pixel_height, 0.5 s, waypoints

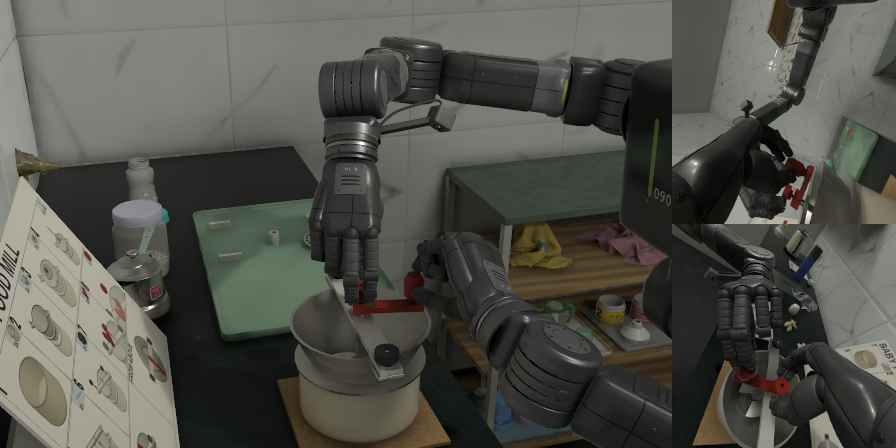R 25 412 754, 0 100 1, -8 1 -100, 34, tips 15 22 124, 24 71 125, 6 71 125, -10 40 66, -21 39 59. L 96 404 745, -61 44 66, -22 71 -67, 14, tips 15 -32 124, 23 -61 125, 6 -61 125, -10 -40 65, -21 -39 59. Base. Camera 589, 0 41 91, 100 1 0

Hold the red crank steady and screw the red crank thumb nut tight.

R360284176500395500500t499501500i500500500m500500500r500500500l500500500 L425280184500500500501t500500500i500500500m500500500r500500500l500500501 B500500500
